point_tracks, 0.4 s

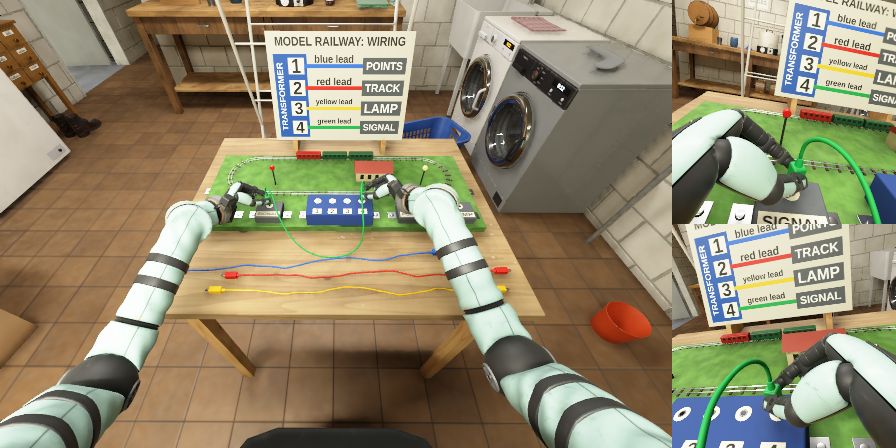R 72 -78 679, -79 21 58, 26 -75 62, 1, tips 14 30 104, 14 49 105, 5 38 53. L -182 -68 695, 78 10 62, 33 77 -54, 3, tips 14 -27 104, 13 -46 106, 6 -38 53. Base. Head 0 40. Camera 550, 0 -66 -75
0: (409.4, 177.3, 0.609)
1: (363.1, 194.7, 0.672)
2: (364.7, 189.0, 0.685)
3: (0.014, 0.030, 0.104)
4: (0.014, 0.049, 0.105)
5: (0.005, 0.038, 0.053)
10: (214.7, 188.0, 0.620)
11: (264.9, 199.7, 0.688)
12: (263.2, 193.4, 0.701)
13: (0.014, -0.027, 0.104)
14: (0.013, -0.046, 0.106)
15: (0.006, -0.038, 0.053)
base: (0.000, 0.000, 0.000)
head: (0.002, 0.704)

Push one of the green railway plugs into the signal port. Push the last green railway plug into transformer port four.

0: (407.7, 180.0, 0.616)
1: (362.5, 197.7, 0.680)
2: (364.1, 192.1, 0.693)
3: (0.015, 0.050, 0.095)
4: (0.017, 0.029, 0.095)
5: (0.005, 0.038, 0.054)
10: (217.0, 190.3, 0.626)
11: (265.9, 202.2, 0.697)
12: (264.4, 196.5, 0.708)
13: (0.016, -0.050, 0.095)
14: (0.018, -0.024, 0.095)
15: (0.006, -0.038, 0.052)
base: (0.000, 0.000, 0.001)
